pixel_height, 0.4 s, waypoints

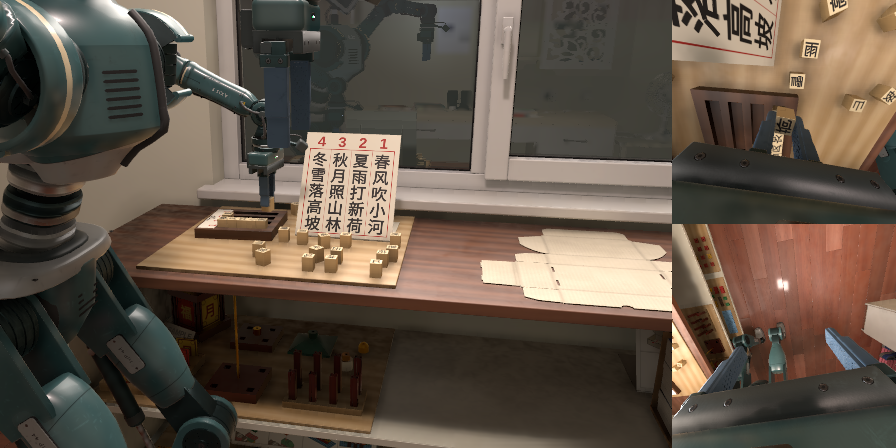R -46 86 643, 0 100 0, -12 0 -99, 110. L -164 373 1459, -1 100 -1, -27 -1 -96, 23. Base. Camera 478, 0 28 96, 100 0 0

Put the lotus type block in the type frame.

R290125391 L264201088501484500477 B500500500
